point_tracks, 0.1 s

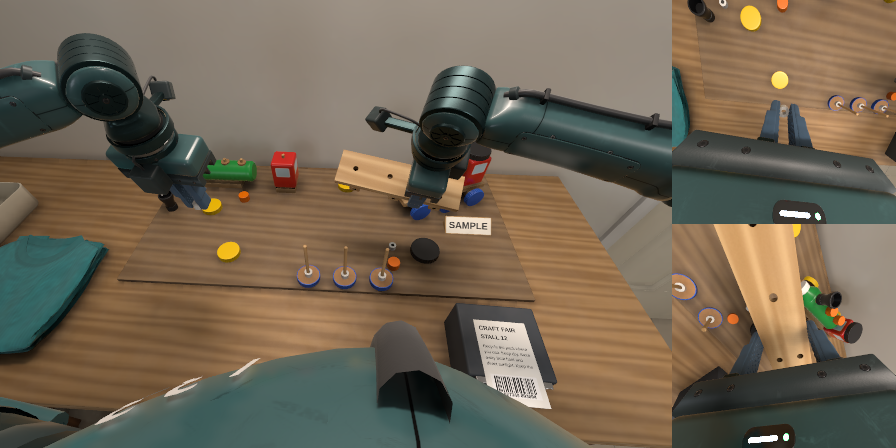R 139 -68 513, 8 24 97, 27 -94 21, 59. L -218 -38 477, 4 49 87, 98 13 -12, 13. Base. Head 10 49. Camera 529, 0 -66 -75
0: (435.0, 148.5, 0.397)
1: (413.1, 204.4, 0.505)
2: (423.2, 161.4, 0.522)
10: (151.9, 143.4, 0.373)
11: (205.1, 199.7, 0.475)
12: (185.5, 197.2, 0.479)
base: (0.000, 0.000, 0.000)
head: (0.178, 0.850)

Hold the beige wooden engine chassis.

0: (426.2, 167.5, 0.392)
1: (407.4, 207.1, 0.509)
2: (416.4, 167.0, 0.514)
10: (151.9, 143.4, 0.373)
11: (201.3, 199.2, 0.476)
12: (189.3, 197.7, 0.479)
head: (0.176, 0.851)
